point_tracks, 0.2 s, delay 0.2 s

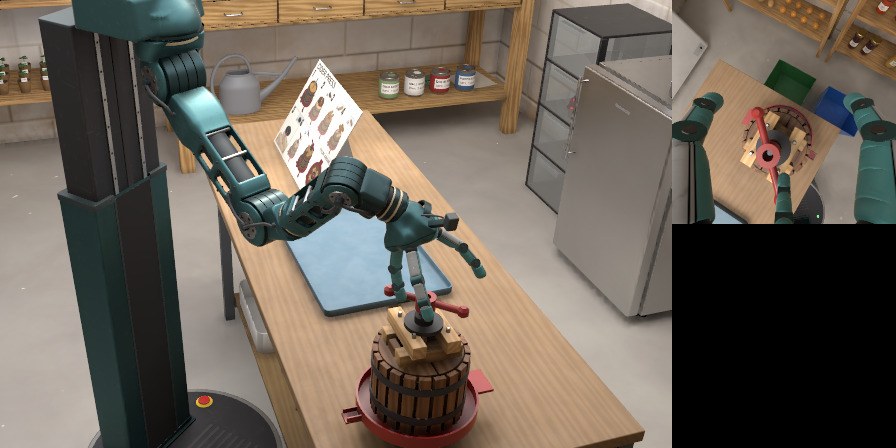R 165 113 1372, 37 91 21, -90 40 -16, 148, tips 0 -84 152, 72 42 153, -70 40 154. Base. Camera 1143, 2 -86 -52
0: (408.5, 225.8, 1.347)
1: (477.6, 270.1, 1.386)
2: (389.0, 312.2, 1.358)
3: (0.000, -0.084, 0.152)
4: (0.072, 0.042, 0.153)
5: (-0.070, 0.040, 0.154)
base: (0.000, 0.000, 0.000)

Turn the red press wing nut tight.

0: (444.8, 217.3, 1.375)
1: (511.1, 261.3, 1.414)
2: (424.9, 301.9, 1.387)
3: (0.000, -0.085, 0.152)
5: (-0.075, 0.043, 0.152)
